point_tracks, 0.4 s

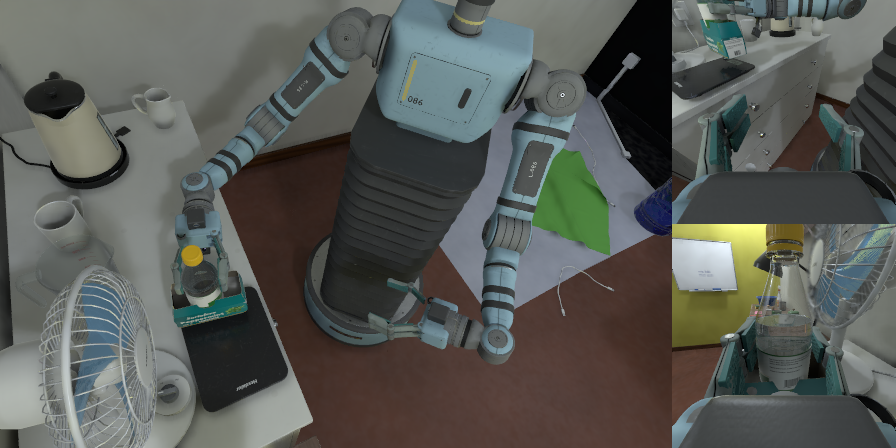R -245 103 707, 23 77 -60, -97 12 -23, 62. L 102 167 835, -88 -28 39, 46 -69 56, 90. Camera 1684, 12 -56 -82
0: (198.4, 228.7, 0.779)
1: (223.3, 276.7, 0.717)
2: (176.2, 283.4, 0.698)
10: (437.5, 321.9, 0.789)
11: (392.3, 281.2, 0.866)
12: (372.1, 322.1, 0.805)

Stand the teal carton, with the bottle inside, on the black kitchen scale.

0: (217.4, 258.3, 0.748)
1: (242.9, 311.6, 0.685)
2: (199.2, 318.9, 0.669)
10: (437.9, 321.8, 0.789)
11: (392.7, 281.1, 0.866)
12: (372.5, 322.0, 0.805)
